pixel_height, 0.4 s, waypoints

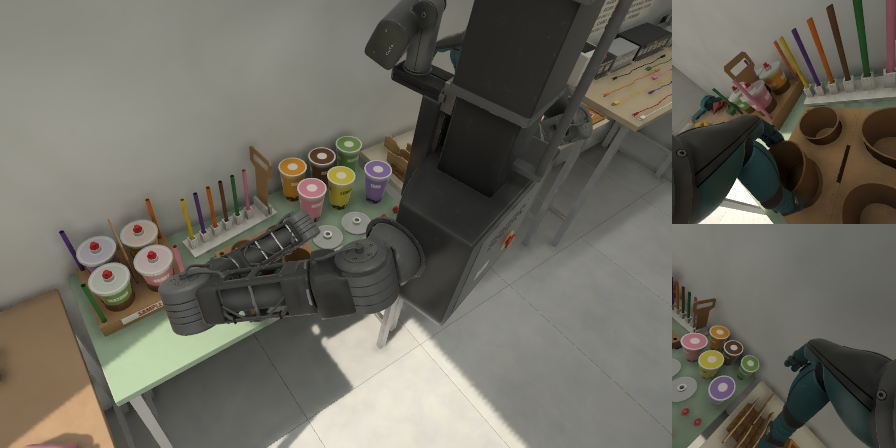R 332 676 1183, 0 100 0, -75 0 66, 96, tips 15 -12 123, 21 106 124, 4 106 125, -13 107 122. L -141 1050 773, -1 100 -1, 100 1 -3, 70, tips 14 -5 124, 24 -90 126, 6 -90 125, -10 -43 56. Base. Camera 1151, 4 74 67, 100 -6 0

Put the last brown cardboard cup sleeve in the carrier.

R440075475 L262276064500500500485t500492500i500504500m500504500r500500501 B500500500
